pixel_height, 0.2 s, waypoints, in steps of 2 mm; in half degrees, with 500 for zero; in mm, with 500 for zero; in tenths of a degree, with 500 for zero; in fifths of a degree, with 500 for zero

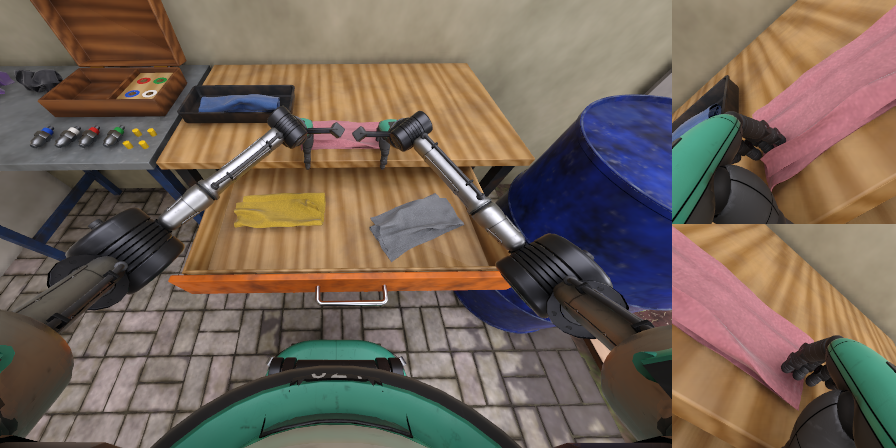R 136 450 546, 0 98 22, -1 -22 98, 85, tips 15 -3 124, 21 96 126, 4 97 125, -12 97 122, -28 97 106. L -82 449 548, 0 98 20, 0 20 -98, 92, tips 15 7 125, 21 -101 126, 4 -100 125, -13 -101 122, -28 -101 104. Base. Head 0 49. Camera 1256, 0 84 54, 100 0 0

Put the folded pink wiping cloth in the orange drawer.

R380151402500500500501t500500500i500501500m500499500r500500500l500501500 L308150403500500500501t500500499i500501500m500501500r500500500l500500500 B500500500
